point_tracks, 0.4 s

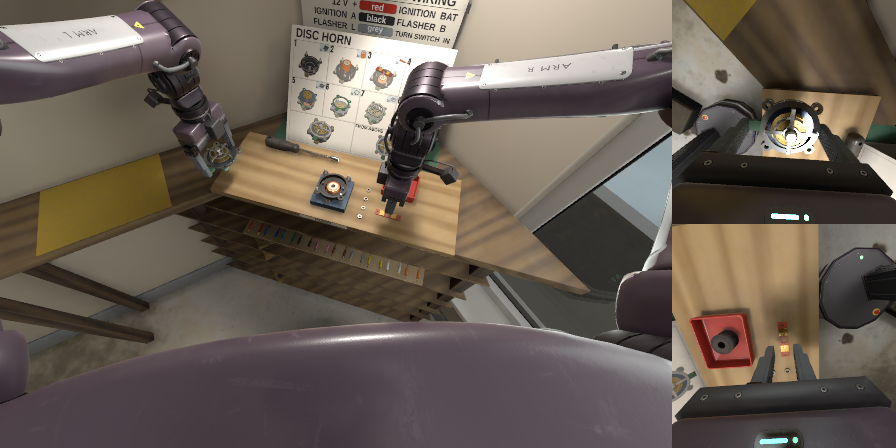R 133 -49 628, 0 50 87, -33 82 -47, 26. L -296 -170 657, 0 50 86, 32 -82 48, 98. Base. Camera 590, 0 -50 -86
0: (401.6, 168.6, 0.525)
1: (392.5, 195.2, 0.639)
2: (388.2, 210.1, 0.618)
10: (195.2, 114.3, 0.553)
11: (229.4, 139.9, 0.685)
12: (204.0, 172.5, 0.629)
base: (0.000, 0.000, 0.000)

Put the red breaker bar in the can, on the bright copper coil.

0: (400.2, 173.1, 0.535)
1: (391.6, 198.5, 0.650)
2: (387.3, 213.3, 0.628)
10: (195.0, 114.2, 0.553)
11: (228.8, 140.4, 0.684)
12: (204.5, 171.7, 0.630)
